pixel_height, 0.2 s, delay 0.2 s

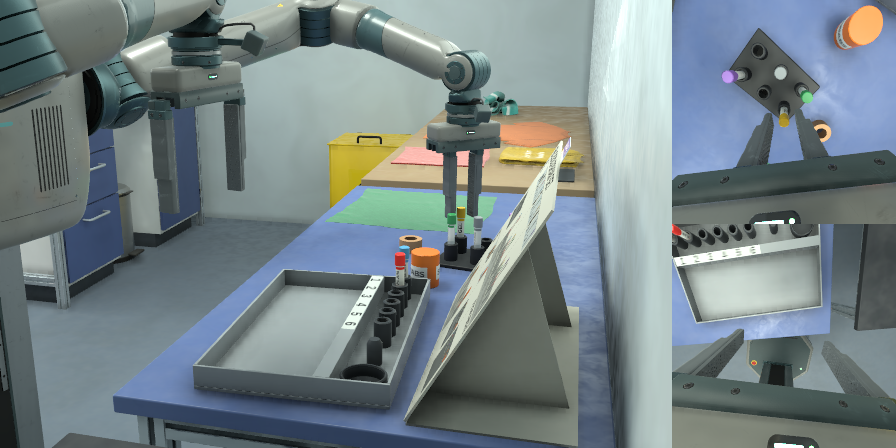R -178 243 1030, 0 100 0, -49 0 -87, 128. L 229 384 1444, 0 100 0, -93 0 -36, 35. Base. Camera 472, 0 27 96, 100 1 0

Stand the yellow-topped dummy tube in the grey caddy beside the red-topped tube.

R204191230500500500500 L460208093500500500477
